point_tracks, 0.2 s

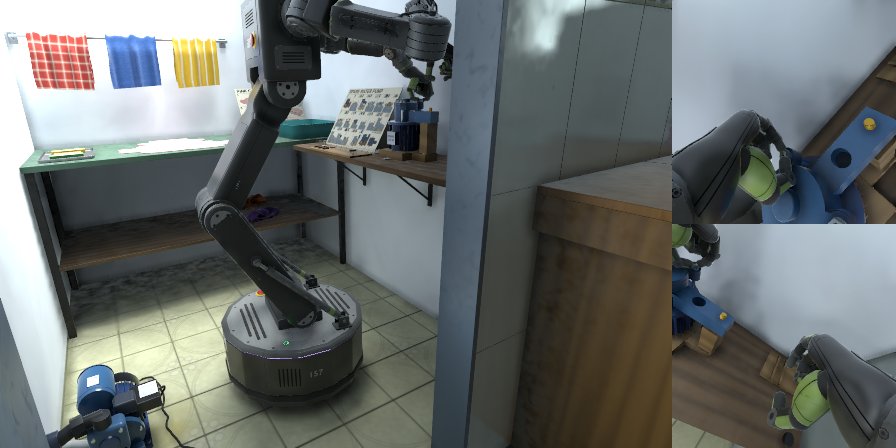R 322 -440 1258, 4 95 32, 87 -19 46, 23, tips 17 21 106, 17 73 107, 6 44 74, -10 40 66, -21 39 60. L 324 -465 1556, 3 95 32, -97 11 -22, 1, tips 18 -36 105, 18 -58 108, 6 -45 63, -10 -42 56, -22 -42 51. Base. Camera 1027, -3 -95 -32
0: (440.5, 39.5, 1.220)
1: (433.5, 81.8, 1.248)
2: (443.8, 81.5, 1.268)
3: (0.017, 0.021, 0.106)
4: (0.017, 0.073, 0.107)
5: (0.006, 0.044, 0.074)
6: (-0.010, 0.040, 0.066)
7: (-0.021, 0.039, 0.060)
10: (420.4, 68.6, 1.517)
11: (416.7, 102.1, 1.553)
12: (421.7, 101.8, 1.558)
13: (0.018, -0.036, 0.105)
14: (0.018, -0.058, 0.108)
15: (0.006, -0.045, 0.063)
16: (-0.010, -0.042, 0.056)
17: (-0.022, -0.042, 0.051)
base: (0.000, 0.000, 0.000)

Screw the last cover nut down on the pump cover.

0: (440.4, 39.5, 1.220)
1: (433.4, 81.8, 1.247)
2: (443.8, 81.4, 1.268)
3: (0.017, 0.020, 0.106)
4: (0.017, 0.074, 0.108)
10: (420.3, 68.6, 1.516)
11: (416.4, 102.1, 1.550)
12: (421.7, 101.8, 1.560)
13: (0.018, -0.031, 0.106)
14: (0.018, -0.062, 0.108)
15: (0.006, -0.044, 0.064)
16: (-0.010, -0.041, 0.057)
17: (-0.022, -0.041, 0.052)
base: (0.000, 0.000, -0.001)
